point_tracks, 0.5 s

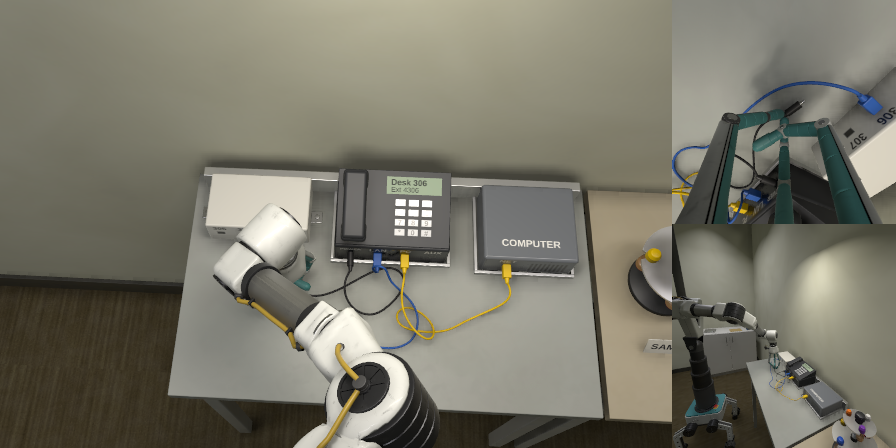R -85 110 1297, 2 32 95, -7 -95 32, 22, tips 0 -6 200, -33 -19 151, -7 5 201. Base. Camera 1248, -1 -40 -92
0: (283.0, 265.6, 1.184)
1: (289.4, 293.8, 1.291)
2: (288.4, 271.4, 1.304)
3: (0.000, -0.006, 0.200)
4: (-0.033, -0.019, 0.151)
5: (-0.007, 0.005, 0.201)
base: (0.000, 0.000, 0.000)

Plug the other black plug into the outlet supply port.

0: (283.0, 265.5, 1.184)
1: (289.5, 294.2, 1.290)
2: (288.4, 270.8, 1.304)
3: (0.000, -0.012, 0.199)
4: (-0.026, -0.015, 0.161)
5: (-0.014, 0.008, 0.200)
